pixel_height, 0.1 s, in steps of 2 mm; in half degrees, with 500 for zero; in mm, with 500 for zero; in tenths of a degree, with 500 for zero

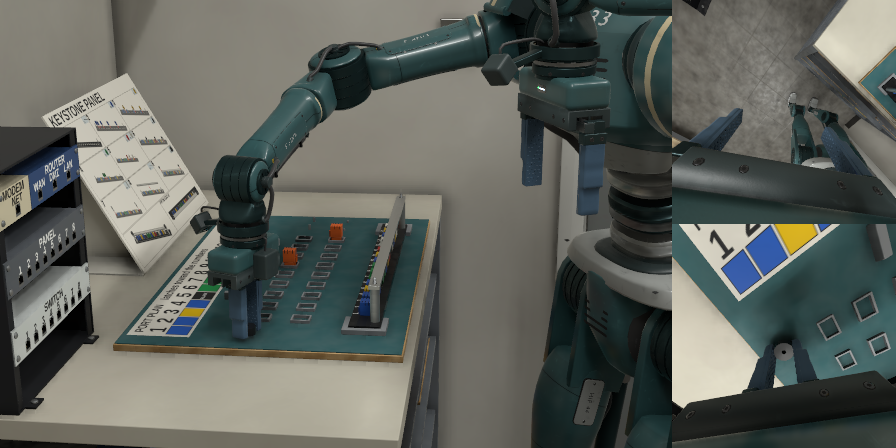R -134 578 1404, -1 100 0, 47 1 88, 24. L 228 306 1106, 0 100 0, -30 0 95, 110. Base. Camera 1487, -1 30 96, 100 2 0

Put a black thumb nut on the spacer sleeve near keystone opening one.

R248312463500500500476
